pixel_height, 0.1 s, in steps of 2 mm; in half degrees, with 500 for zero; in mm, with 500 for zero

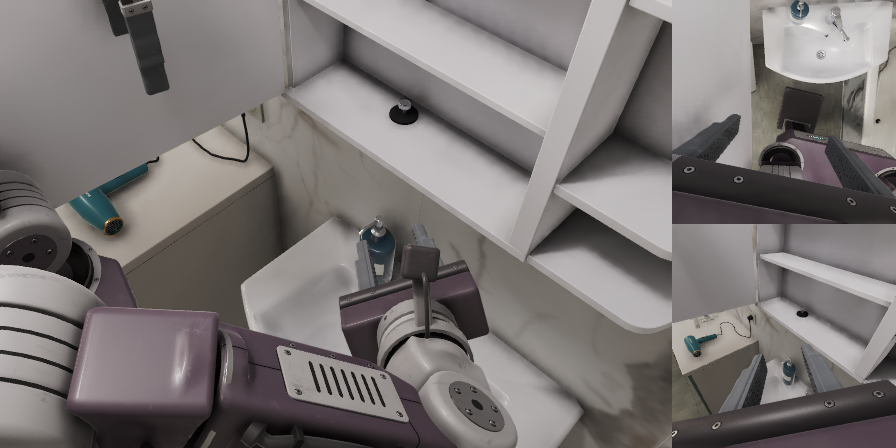R 58 500 383, -5 42 91, 95 -26 17, 46. L -217 412 587, 0 100 0, 48 0 -88, 110. Camera 1938, 0 77 64, 100 0 0

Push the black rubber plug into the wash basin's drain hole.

R399217712498511506500 L137050763500500500500
